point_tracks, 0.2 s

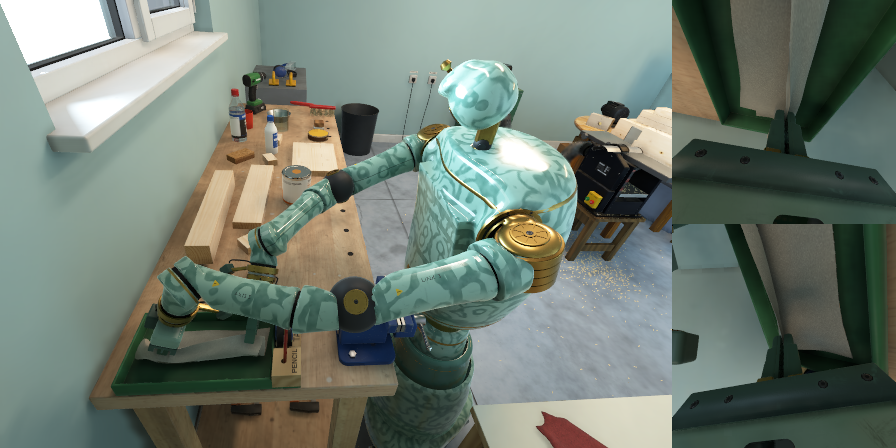R -183 242 709, -14 97 -17, -5 16 99, 3. L -351 251 676, -45 72 53, 6 61 -79, 2. Base. Camera 684, 7 -80 -59
0: (259.8, 279.7, 0.730)
1: (248.5, 336.9, 0.698)
2: (250.7, 335.0, 0.720)
10: (175.2, 312.0, 0.613)
11: (161.5, 351.0, 0.668)
12: (165.2, 341.1, 0.685)
base: (0.000, 0.000, 0.000)

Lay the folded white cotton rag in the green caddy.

0: (260.5, 288.9, 0.725)
1: (249.4, 346.6, 0.696)
2: (250.9, 344.6, 0.715)
10: (173.1, 324.3, 0.610)
11: (160.1, 363.0, 0.664)
12: (163.5, 353.6, 0.680)
